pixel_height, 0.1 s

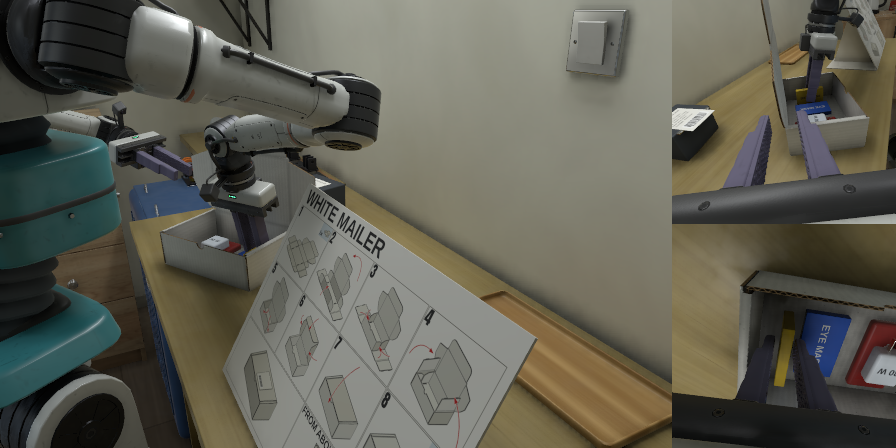R -166 462 965, 11 98 17, -84 0 54, 23. L -363 344 1176, 81 26 -53, -55 0 -84, 32. Base. Camera 494, -1 38 93, 100 3 0

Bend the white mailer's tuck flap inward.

R256237072500500500509 L179170149 B500500500
